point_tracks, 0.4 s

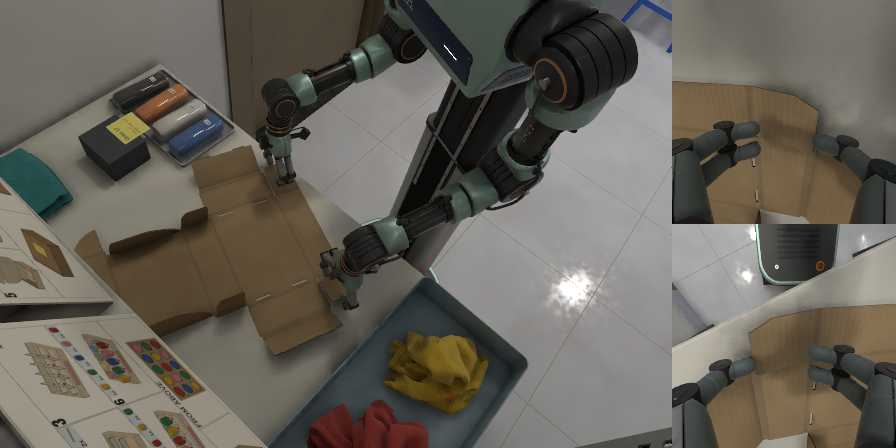R -156 -132 1281, -13 63 77, 47 72 -51, 51, tips 0 -37 132, 12 31 131, -12 31 131. L -1 142 1143, -25 41 88, 41 87 -29, 51, tips 0 37 132, 12 -31 131, -12 -31 131. Base. Camera 1080, 12 -50 -86
0: (277.0, 137.1, 1.189)
1: (269.6, 163.3, 1.299)
2: (280.9, 181.5, 1.263)
3: (0.000, -0.037, 0.132)
4: (0.012, 0.031, 0.131)
5: (-0.012, 0.031, 0.131)
10: (348.5, 267.2, 1.037)
11: (340.8, 298.2, 1.132)
12: (328.3, 270.7, 1.153)
13: (0.000, 0.037, 0.132)
14: (0.012, -0.031, 0.131)
15: (-0.012, -0.031, 0.131)
base: (0.000, 0.000, 0.000)

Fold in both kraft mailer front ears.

0: (278.0, 137.3, 1.185)
1: (272.4, 166.5, 1.290)
2: (280.8, 179.9, 1.262)
3: (0.000, -0.022, 0.126)
10: (347.8, 265.1, 1.036)
11: (338.5, 292.0, 1.135)
12: (329.2, 271.4, 1.150)
13: (0.000, 0.022, 0.127)
14: (0.012, -0.031, 0.130)
